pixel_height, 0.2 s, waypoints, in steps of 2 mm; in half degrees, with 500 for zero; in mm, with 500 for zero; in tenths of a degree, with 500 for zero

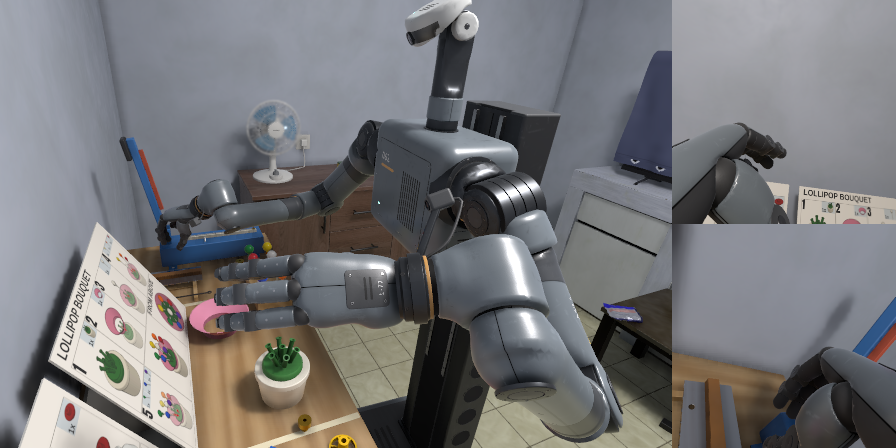R -426 521 947, -25 96 10, -92 -27 28, 27, tips 16 25 124, 25 69 125, 6 69 125, -13 40 67. L -52 240 352, -65 52 55, 75 34 57, 96, tips 17 13 122, 29 -106 123, 6 -107 125, -18 -107 121. Base. Camera 1415, 2 42 91, 100 -5 0

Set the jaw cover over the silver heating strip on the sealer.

R168246442491529492499t500500500i500500500m500500500r500500500 L276284587 B500500500
